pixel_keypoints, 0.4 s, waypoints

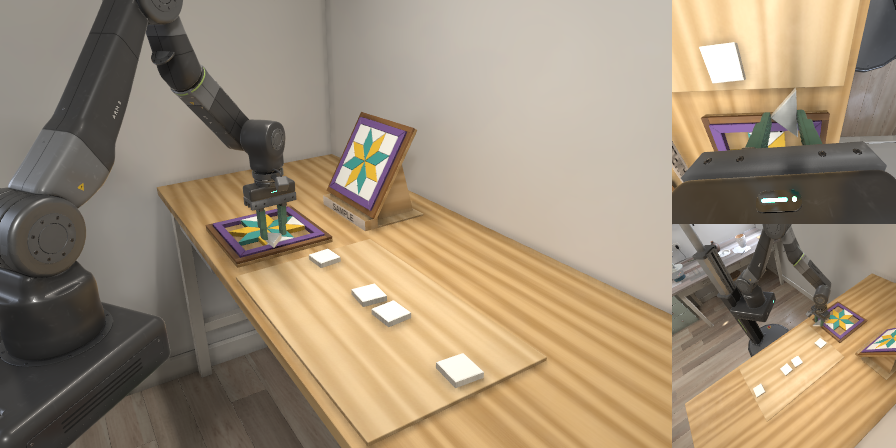R -147 18 1224, 4 92 40, -85 24 -47, 37. Base. Camera 584, -4 -92 -40

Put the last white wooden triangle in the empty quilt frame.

R406426566420491561403497566 B500500500
